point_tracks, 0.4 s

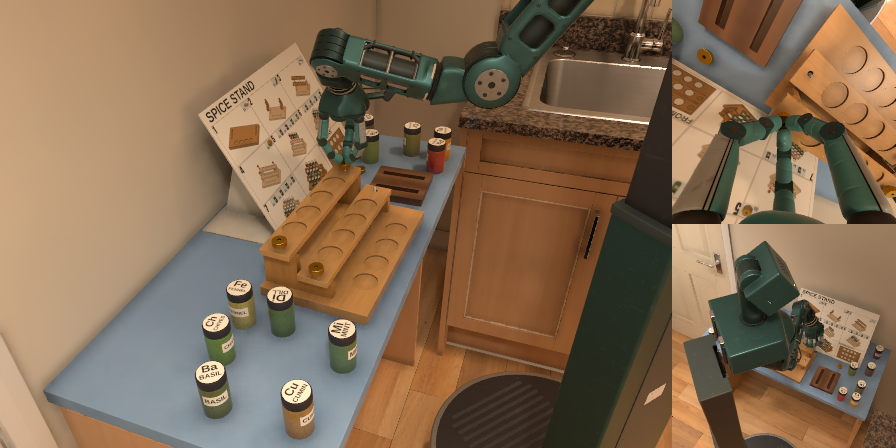R 18 -137 1151, 2 82 57, -27 56 -79, 7, tips 0 -12 152, 10 6 152, -11 6 152. Base. Camera 680, -3 -82 -57
0: (342.9, 98.4, 1.082)
1: (345.5, 151.7, 1.161)
2: (342.1, 157.9, 1.140)
3: (0.000, -0.012, 0.152)
4: (0.010, 0.006, 0.152)
5: (-0.011, 0.006, 0.152)
base: (0.000, 0.000, 0.000)

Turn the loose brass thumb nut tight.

0: (341.9, 96.8, 1.081)
1: (341.1, 150.2, 1.161)
2: (345.7, 156.6, 1.138)
4: (0.012, 0.007, 0.153)
5: (-0.012, 0.006, 0.152)
